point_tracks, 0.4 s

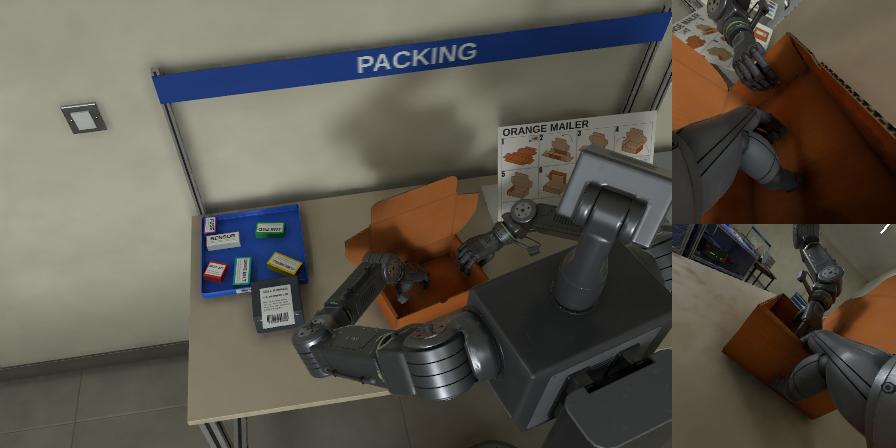R 348 120 1585, -26 70 66, -89 9 -45, 10, tips 14 31 103, 20 53 105, 3 54 105, -11 55 102, -23 64 91. L 197 173 1565, 5 64 76, -82 47 -34, 57, tips 12 -6 104, 18 -76 105, 4 -75 105, -11 -75 102, -23 -76 91. Base. Camera 1327, -5 -65 -76
0: (489.3, 237.6, 1.506)
1: (474.0, 268.8, 1.592)
2: (464.9, 270.2, 1.579)
3: (0.014, 0.031, 0.103)
4: (0.020, 0.053, 0.105)
5: (0.003, 0.054, 0.105)
6: (-0.011, 0.055, 0.102)
7: (-0.023, 0.064, 0.091)
10: (414.2, 263.0, 1.473)
11: (400.1, 298.5, 1.552)
12: (423.6, 283.3, 1.578)
13: (0.012, -0.006, 0.104)
14: (0.018, -0.076, 0.105)
15: (0.004, -0.075, 0.105)
16: (-0.011, -0.075, 0.102)
17: (-0.023, -0.076, 0.091)
base: (0.000, 0.000, 0.000)

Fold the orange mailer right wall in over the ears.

0: (489.6, 240.8, 1.520)
1: (472.7, 272.4, 1.602)
2: (466.6, 273.2, 1.593)
3: (0.019, 0.065, 0.082)
4: (0.017, 0.034, 0.097)
5: (0.003, 0.045, 0.101)
6: (-0.010, 0.052, 0.101)
7: (-0.023, 0.061, 0.091)
10: (413.4, 266.9, 1.481)
11: (399.6, 302.1, 1.559)
12: (422.5, 287.2, 1.585)
13: (0.012, -0.005, 0.105)
14: (0.018, -0.074, 0.106)
15: (0.004, -0.073, 0.106)
17: (-0.023, -0.076, 0.092)
base: (0.000, 0.000, 0.001)
